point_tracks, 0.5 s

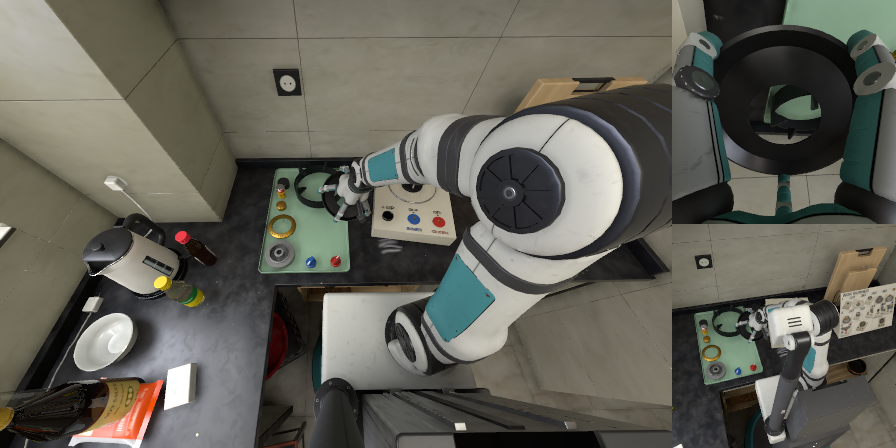R 39 -101 791, -15 9 98, -73 -68 -5, 158, tips 0 -96 143, 92 -30 142, 57 78 142, -56 77 143, -91 -30 142. Base. Camera 759, 0 -53 -85
0: (354.2, 185.4, 0.673)
1: (364.4, 211.6, 0.795)
2: (327.8, 176.8, 0.786)
3: (0.000, -0.096, 0.143)
4: (0.092, -0.030, 0.142)
5: (0.057, 0.078, 0.142)
6: (-0.056, 0.077, 0.143)
7: (-0.091, -0.030, 0.142)
base: (0.000, 0.000, 0.000)

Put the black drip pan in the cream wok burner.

0: (387.2, 157.0, 0.701)
1: (393.8, 192.8, 0.803)
2: (364.9, 155.1, 0.834)
3: (0.000, -0.081, 0.148)
4: (0.067, -0.022, 0.150)
5: (0.043, 0.056, 0.150)
6: (-0.042, 0.058, 0.150)
7: (-0.068, -0.022, 0.150)
